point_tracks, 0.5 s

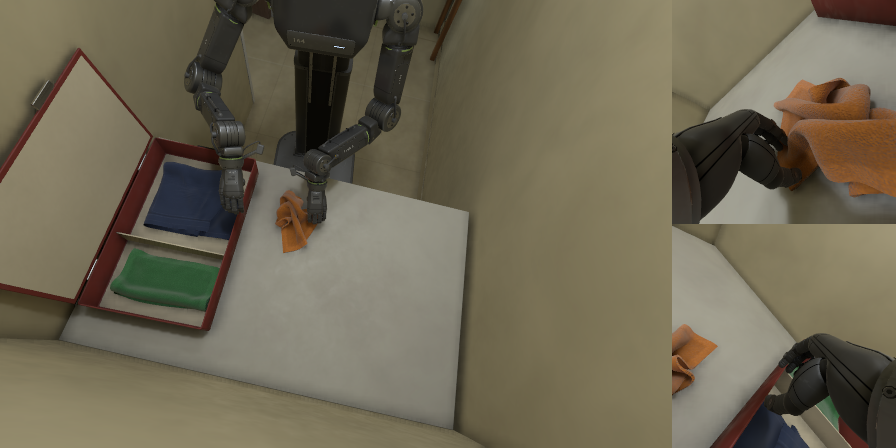R -280 -64 986, -10 51 86, 6 86 -50, 40, tips 13 13 104, 17 66 106, 3 66 105, -11 66 103, -23 67 92. L -84 -36 1158, -10 37 92, -2 -93 37, 33, tips 12 -17 105, 18 -62 105, 3 -63 105, -11 -63 102, -23 -65 91. Base. Camera 1097, 10 -35 -93
0: (233.3, 175.7, 0.883)
1: (240.7, 193.0, 1.001)
2: (239.1, 210.0, 0.970)
3: (0.013, 0.013, 0.104)
4: (0.017, 0.066, 0.106)
5: (0.003, 0.066, 0.105)
6: (-0.011, 0.066, 0.103)
7: (-0.023, 0.067, 0.092)
10: (312.1, 197.5, 1.047)
11: (310.7, 205.7, 1.167)
12: (310.7, 219.8, 1.148)
13: (0.012, -0.017, 0.105)
14: (0.018, -0.062, 0.105)
15: (0.003, -0.063, 0.105)
16: (-0.011, -0.063, 0.102)
17: (-0.023, -0.065, 0.091)
base: (0.000, 0.000, 0.000)

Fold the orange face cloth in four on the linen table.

0: (233.3, 175.8, 0.883)
1: (240.6, 193.0, 1.001)
2: (239.0, 210.0, 0.970)
3: (0.013, 0.013, 0.105)
10: (312.0, 198.9, 1.057)
11: (310.6, 206.9, 1.177)
12: (310.6, 220.9, 1.158)
13: (0.012, -0.016, 0.105)
14: (0.018, -0.062, 0.106)
